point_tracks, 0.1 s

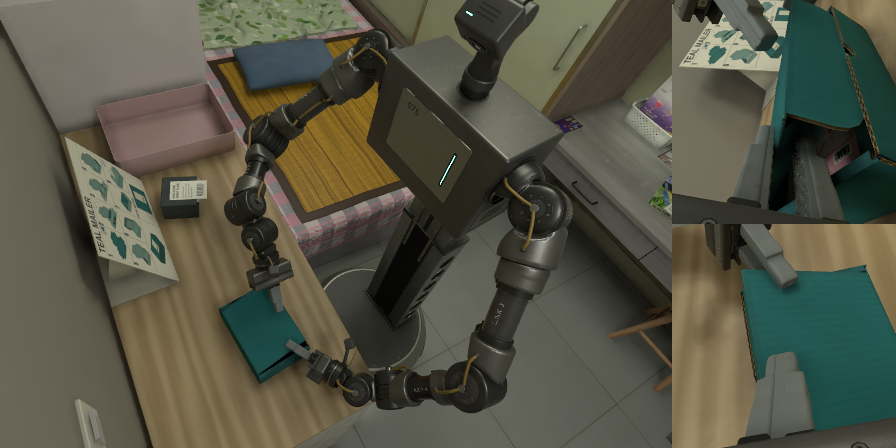R -155 222 1164, 19 94 29, -82 31 -49, 0. L -116 324 1150, -84 -43 33, 12 44 89, 16. Base. Camera 1227, 14 -56 -82
0: (267.0, 264.8, 1.130)
1: (280.6, 304.0, 1.169)
2: (274.1, 307.0, 1.159)
10: (329.0, 369.2, 1.110)
11: (292.5, 346.3, 1.166)
12: (289.7, 343.6, 1.134)
base: (0.000, 0.000, 0.000)

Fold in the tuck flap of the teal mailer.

0: (261.2, 266.7, 1.139)
1: (276.5, 304.7, 1.180)
2: (270.0, 307.9, 1.171)
10: (332.7, 373.6, 1.106)
11: (296.0, 350.3, 1.162)
12: (293.1, 347.7, 1.129)
